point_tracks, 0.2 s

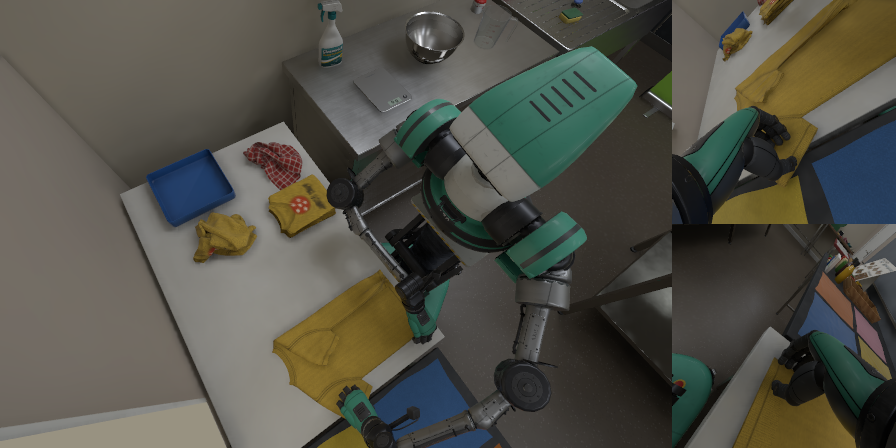R 265 327 1058, -6 43 90, 59 75 -32, 27, tips 15 26 124, 20 67 125, 4 68 125, -12 69 122, -28 70 109. L 66 518 954, -2 45 89, 59 73 -35, 27, tips 15 -26 124, 21 -68 125, 4 -67 125, -12 -68 122, -27 -70 109. Base. Camera 1916, 5 -43 -90
0: (429.0, 317.9, 0.950)
1: (412.2, 318.1, 1.065)
2: (421.8, 330.3, 1.050)
3: (0.015, 0.026, 0.124)
4: (0.020, 0.067, 0.125)
5: (0.004, 0.068, 0.125)
6: (-0.012, 0.069, 0.122)
7: (-0.028, 0.070, 0.109)
10: (361.4, 402.3, 0.847)
11: (362.5, 408.2, 0.945)
12: (352.6, 393.4, 0.962)
13: (0.015, -0.026, 0.124)
14: (0.021, -0.068, 0.125)
15: (0.004, -0.067, 0.125)
16: (-0.012, -0.068, 0.122)
17: (-0.027, -0.070, 0.109)
base: (0.000, 0.000, 0.000)

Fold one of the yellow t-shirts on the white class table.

0: (428.5, 318.1, 0.952)
1: (412.2, 318.8, 1.067)
2: (420.9, 329.8, 1.053)
3: (0.015, 0.031, 0.123)
4: (0.021, 0.065, 0.125)
5: (0.004, 0.067, 0.125)
6: (-0.012, 0.064, 0.122)
7: (-0.028, 0.065, 0.109)
10: (361.3, 402.4, 0.850)
11: (362.7, 408.6, 0.948)
12: (352.6, 393.5, 0.965)
14: (0.022, -0.069, 0.125)
15: (0.004, -0.069, 0.126)
16: (-0.013, -0.069, 0.122)
17: (-0.028, -0.070, 0.109)
